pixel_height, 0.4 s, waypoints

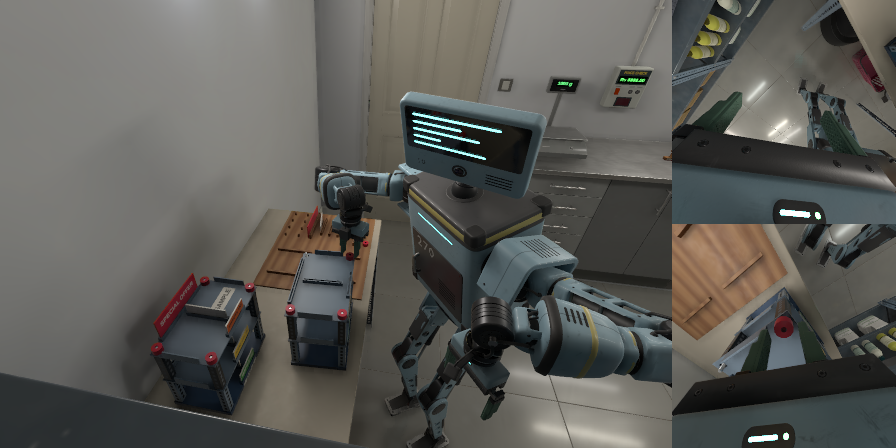R 43 753 911, 0 100 0, 86 0 -51, 39. L 276 714 410, 0 100 0, -37 0 93, 110. Base. Camera 1032, 0 58 82, 100 0 0

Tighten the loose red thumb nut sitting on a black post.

R349252272500430501500 L466386317 B500500500
